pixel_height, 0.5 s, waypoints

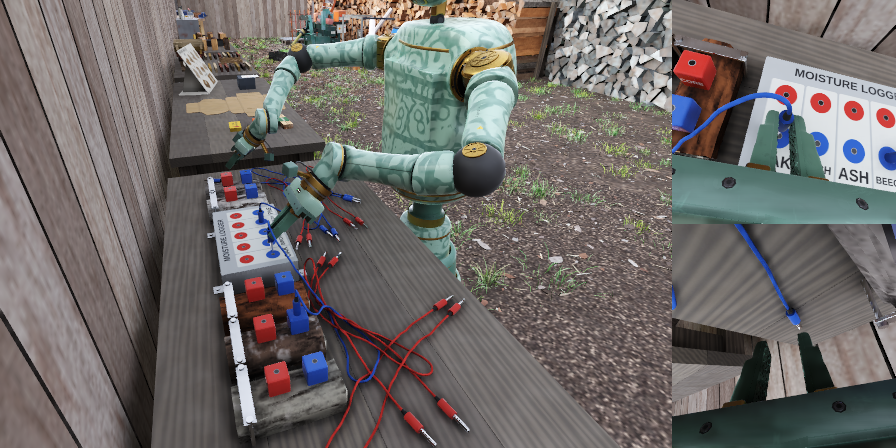R -352 503 1245, -65 74 17, -26 0 -97, 28. L -135 456 729, -68 69 -24, -34 0 94, 12. Base. Camera 578, 0 51 86, 100 0 0

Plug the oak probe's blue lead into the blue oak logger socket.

R225167059504482517500 L273231122500500500488 B500500500
